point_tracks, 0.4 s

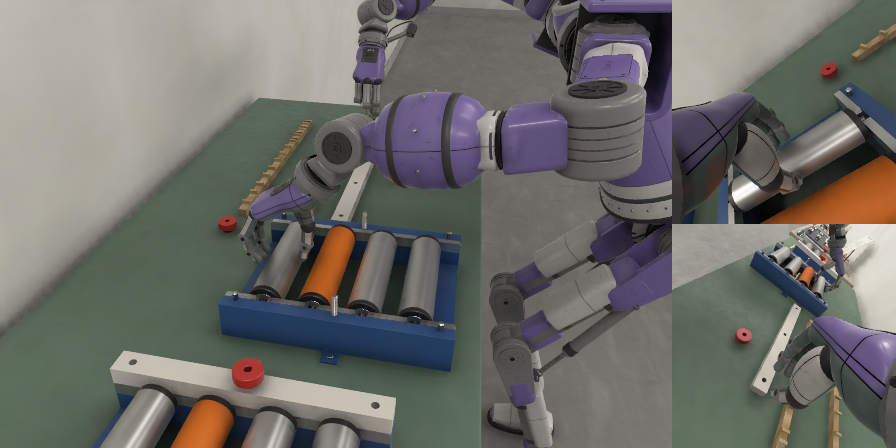R 82 -252 1268, -1 86 51, -21 50 -84, 17, tips 15 31 124, 24 63 126, 7 64 125, -10 40 66. L -81 40 864, 0 85 53, 97 13 -21, 46, tips 15 -16 125, 21 -77 125, 4 -77 126, -12 -77 121. Base. Camera 1345, 1 -86 -51
0: (374.1, 56.5, 1.206)
1: (373.0, 107.7, 1.284)
2: (370.5, 113.3, 1.252)
3: (0.015, 0.031, 0.124)
4: (0.024, 0.063, 0.126)
5: (0.007, 0.064, 0.125)
6: (-0.010, 0.040, 0.066)
10: (277.5, 179.3, 0.801)
11: (302.4, 252.2, 0.858)
12: (261.6, 246.4, 0.871)
13: (0.015, -0.016, 0.125)
14: (0.021, -0.077, 0.125)
15: (0.004, -0.077, 0.126)
16: (-0.012, -0.077, 0.121)
base: (0.000, 0.000, 0.000)

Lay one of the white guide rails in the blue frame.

0: (374.1, 56.6, 1.206)
1: (373.0, 107.9, 1.284)
2: (370.4, 113.5, 1.252)
5: (0.007, 0.063, 0.125)
6: (-0.010, 0.041, 0.066)
10: (238.5, 141.5, 0.824)
11: (284.8, 200.9, 0.891)
12: (248.3, 204.7, 0.910)
13: (0.015, -0.017, 0.125)
14: (0.021, -0.076, 0.125)
15: (0.004, -0.076, 0.126)
16: (-0.012, -0.076, 0.121)
